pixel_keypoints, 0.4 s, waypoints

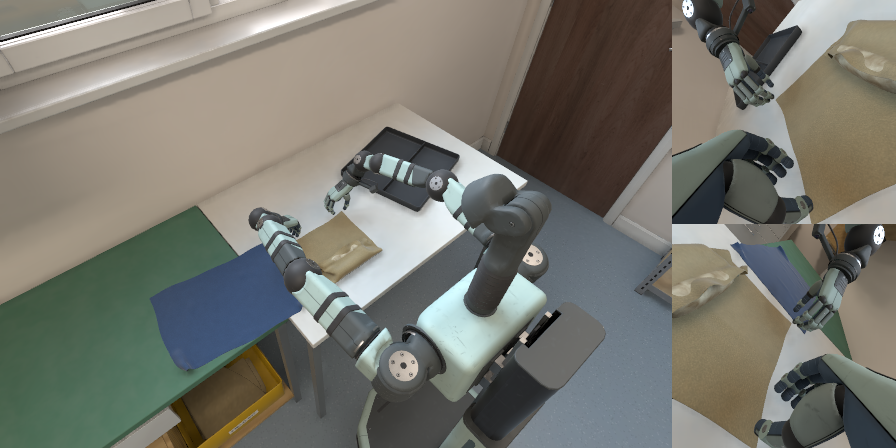R 10 -52 1431, 0 65 76, -91 31 -27, 32, tips 13 17 104, 18 61 105, 4 62 105, -10 62 102. L -149 47 1349, 1 65 76, -59 62 -52, 32, tips 13 -17 104, 18 -62 105, 3 -62 105, -11 -62 102. Base. Camera 1875, -1 -65 -76

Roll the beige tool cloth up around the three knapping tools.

R502451520509482520494490518t500499500i500500500m500500500r500501500 L452495520452535522460523517t500500500i500499500m500500500r500500500 B500500499
